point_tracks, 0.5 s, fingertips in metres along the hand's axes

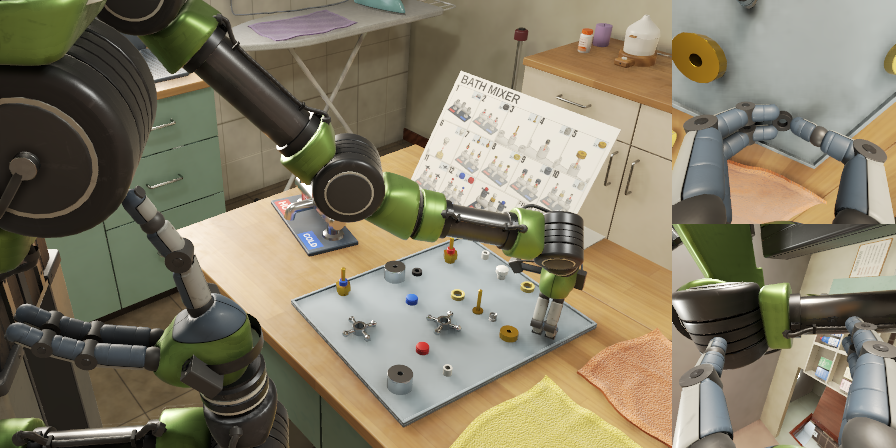R -191 35 517, -72 -56 -41, -69 64 33, 126, tips 0 -75 146, 12 74 147, -12 74 147. L 378 183 1217, 0 85 53, 51 -45 73, 11, tips 0 15 128, 12 -13 131, -12 -13 130. Base. Camera 1666, 0 -85 -53
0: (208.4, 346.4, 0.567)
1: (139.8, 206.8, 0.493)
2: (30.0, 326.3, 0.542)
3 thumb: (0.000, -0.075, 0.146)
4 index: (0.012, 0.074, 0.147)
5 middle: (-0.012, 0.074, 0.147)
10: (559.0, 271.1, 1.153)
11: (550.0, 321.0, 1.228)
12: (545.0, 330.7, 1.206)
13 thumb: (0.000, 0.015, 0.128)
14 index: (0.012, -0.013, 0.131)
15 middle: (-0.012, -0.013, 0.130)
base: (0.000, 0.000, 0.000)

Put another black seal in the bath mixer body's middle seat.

0: (208.2, 346.4, 0.567)
1: (139.7, 206.7, 0.493)
2: (29.9, 326.2, 0.542)
10: (559.8, 267.8, 1.150)
11: (549.9, 319.7, 1.220)
12: (546.6, 326.0, 1.206)
13 thumb: (0.000, 0.011, 0.127)
14 index: (0.012, -0.009, 0.129)
15 middle: (-0.012, -0.010, 0.129)
